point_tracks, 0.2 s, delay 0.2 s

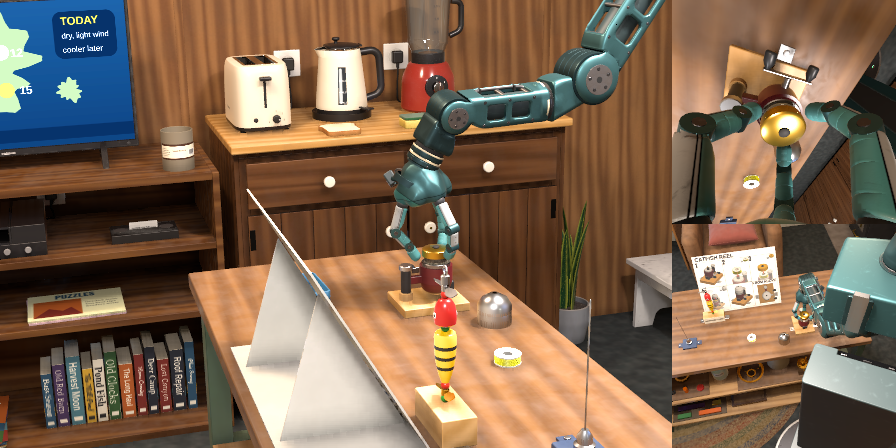R 174 42 1900, 22 93 30, 97 -23 0, 53, tips 0 -35 153, 30 17 153, -30 18 152. Base. Camera 697, -3 -96 -29
0: (420.8, 182.7, 1.865)
1: (413.8, 251.9, 1.900)
2: (454.4, 242.4, 1.901)
3: (0.000, -0.035, 0.153)
4: (0.030, 0.017, 0.153)
5: (-0.030, 0.018, 0.152)
base: (0.000, 0.000, 0.000)

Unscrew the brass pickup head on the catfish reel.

0: (423.3, 180.7, 1.879)
1: (416.1, 248.0, 1.925)
2: (454.1, 247.1, 1.874)
3: (0.000, -0.037, 0.152)
4: (0.033, 0.018, 0.153)
5: (-0.034, 0.019, 0.152)
